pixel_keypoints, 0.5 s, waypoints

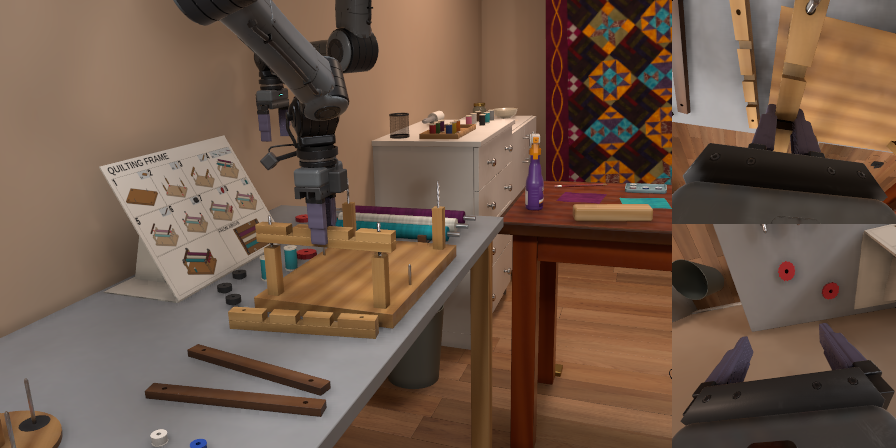R -167 -248 1824, 6 96 26, -42 26 -87, 94. L -21 18 1143, 7 96 26, 43 -26 87, 24. Base. Camera 1262, -6 -96 -26

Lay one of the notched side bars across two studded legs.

R436300500 L482423502489521493484527511
